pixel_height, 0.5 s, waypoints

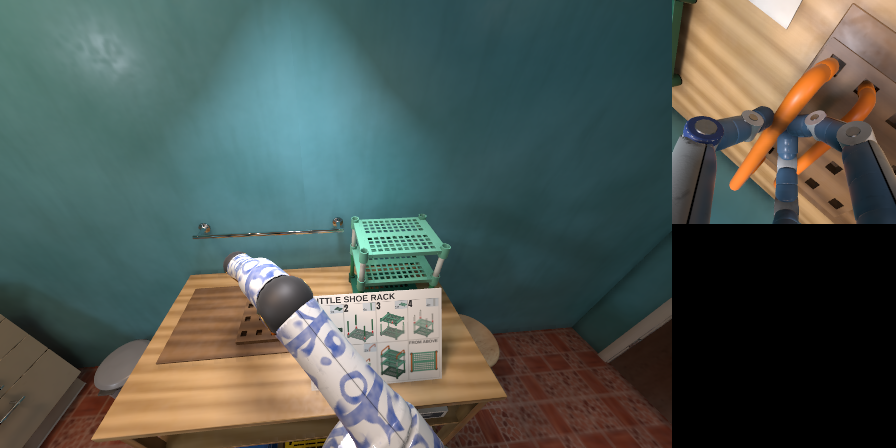R -188 688 511, 39 91 16, -91 40 -8, 9, tips 0 -18 146, 7 7 143, -6 7 143. Base. Camera 826, 0 56 83, 100 0 0

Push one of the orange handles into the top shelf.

R297278247500500500491t500523488i485488488m515488488 B500500500
